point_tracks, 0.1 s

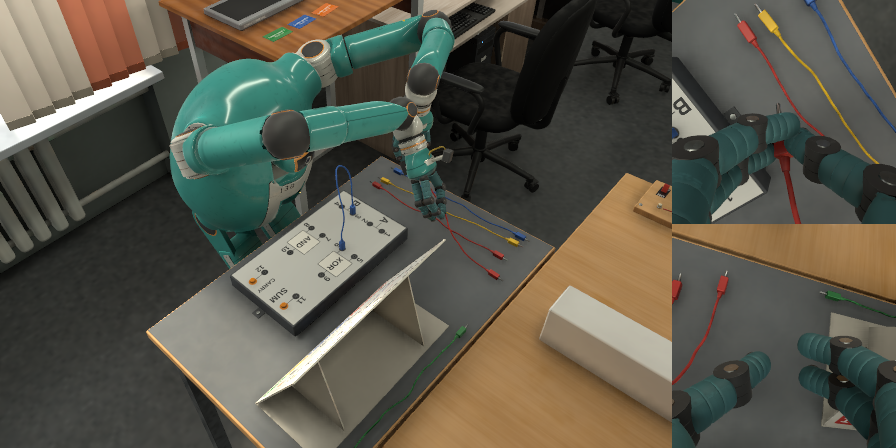R 232 -30 1306, 38 90 19, -52 38 -76, 17, tips 0 -17 145, 12 17 146, -12 17 146. L 185 -180 1485, -5 63 78, 99 -8 13, 0, tips 0 9 144, 12 1 143, -12 -12 147. Base. Camera 1109, -5 -70 -71
0: (418.7, 160.9, 1.283)
1: (440.7, 207.0, 1.320)
2: (434.5, 212.9, 1.292)
3: (0.000, -0.017, 0.145)
4: (0.012, 0.017, 0.146)
5: (-0.012, 0.017, 0.146)
10: (414.2, 117.2, 1.392)
11: (410.7, 152.9, 1.487)
12: (403.1, 153.4, 1.484)
13: (0.000, 0.009, 0.144)
14: (0.012, 0.001, 0.143)
15: (-0.012, -0.012, 0.147)
base: (0.000, 0.000, 0.000)

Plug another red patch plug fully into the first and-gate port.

0: (432.7, 174.7, 1.296)
1: (457.8, 218.9, 1.328)
2: (452.5, 224.9, 1.299)
5: (-0.012, 0.016, 0.147)
10: (414.3, 116.4, 1.392)
11: (411.2, 152.5, 1.486)
12: (403.7, 153.0, 1.483)
13: (0.000, -0.001, 0.140)
14: (0.012, 0.002, 0.143)
15: (-0.012, 0.005, 0.140)
